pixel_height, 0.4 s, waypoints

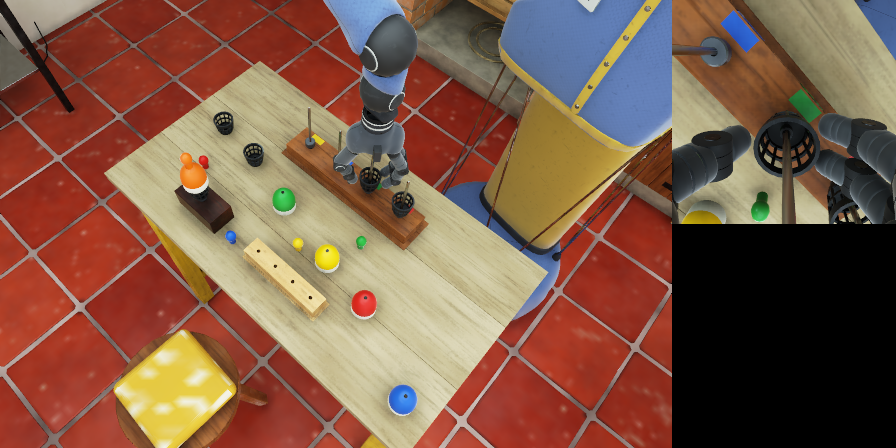R 92 897 596, 0 100 0, 100 0 5, 49, tips 0 -37 177, 15 35 178, -15 35 178. Base. Camera 992, 2 88 47, 100 -2 0

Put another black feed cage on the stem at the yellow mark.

R370167124500500500501t500500500i500500500m500501500
